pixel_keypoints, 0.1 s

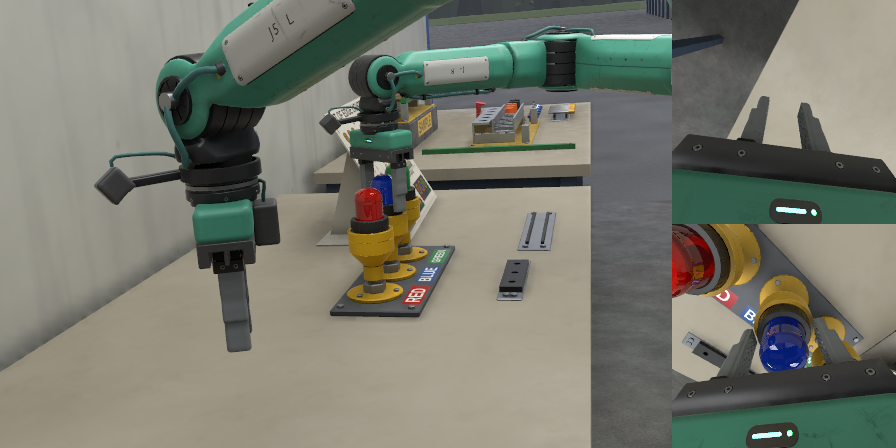R 82 -38 1451, 8 97 23, -59 -13 79, 68. L -87 94 771, 8 97 22, -8 -22 97, 34. Base. Camera 442, -8 -97 -23

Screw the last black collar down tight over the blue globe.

R542360500565470500531461500 L388459500403640500402670500 B500500500
